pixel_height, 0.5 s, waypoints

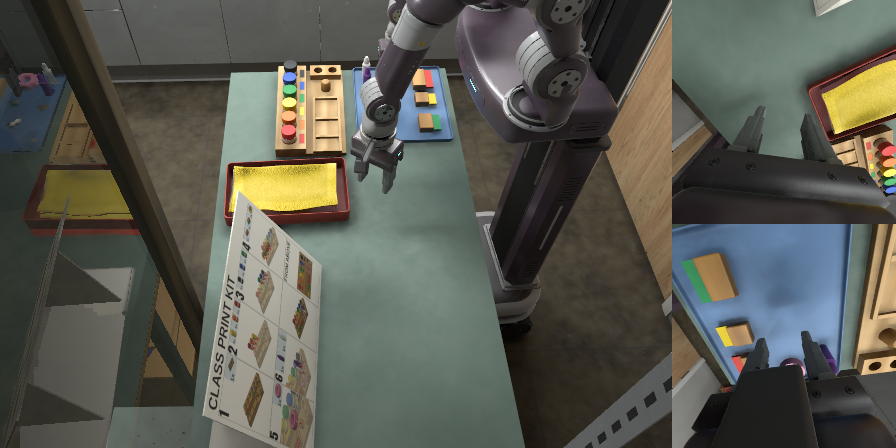R 155 1048 1218, 0 100 -1, -100 0 -4, 48. L 81 951 800, 1 100 0, -84 1 55, 50. Base. Camera 1120, 0 81 58, 100 0 0

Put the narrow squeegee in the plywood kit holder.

R397081075500500501500 L378178172500500501500 B424509500
